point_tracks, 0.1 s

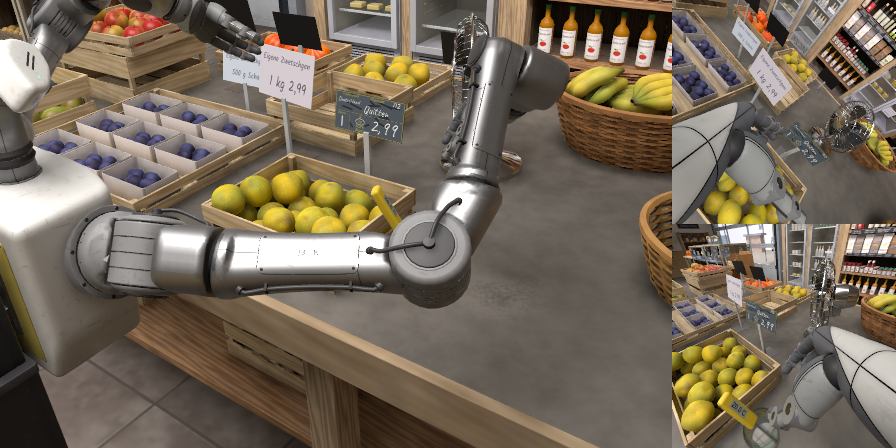R 197 -140 1176, -52 67 52, 19 -50 84, 32, tips 13 17 134, 16 84 135, 7 47 80, -11 43 71. L -154 -355 1273, 91 40 13, 11 9 -99, 104, tips 9 10 133, 25 -112 135, 6 -113 135, -11 -113 131. Camera 792, -6 -85 -52
0: (489.9, 91.6, 1.113)
1: (445.4, 150.2, 1.154)
2: (446.9, 138.4, 1.198)
3: (0.013, 0.017, 0.134)
4: (0.016, 0.084, 0.135)
5: (0.007, 0.047, 0.080)
6: (-0.011, 0.043, 0.071)
10: (196.2, 11.0, 1.257)
11: (254.2, 32.0, 1.212)
12: (255.0, 44.2, 1.335)
13: (0.009, 0.010, 0.133)
14: (0.025, -0.112, 0.135)
15: (0.006, -0.113, 0.135)
16: (-0.011, -0.113, 0.131)

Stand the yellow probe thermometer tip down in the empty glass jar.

done
